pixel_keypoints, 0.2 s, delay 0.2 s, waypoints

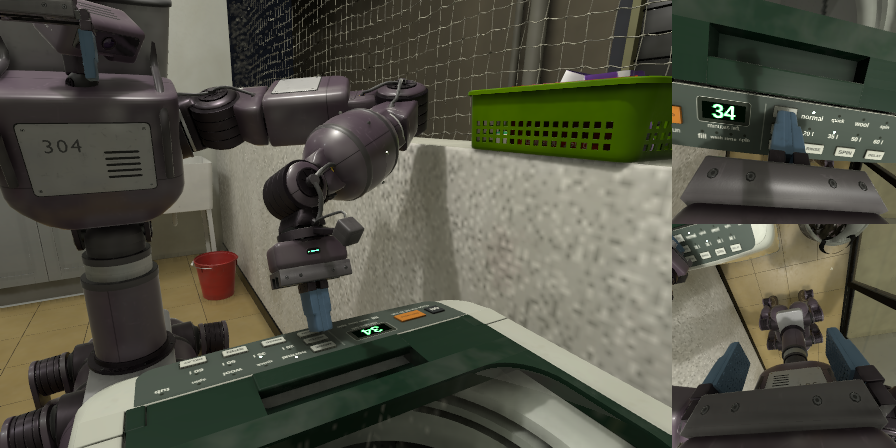R -338 -177 440, 0 96 26, -90 12 -42, 94. L -21 123 494, 19 97 -17, -91 11 -41, 0. Camera 1163, 0 -96 -26

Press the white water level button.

R179111500 L465528500473669498490662502
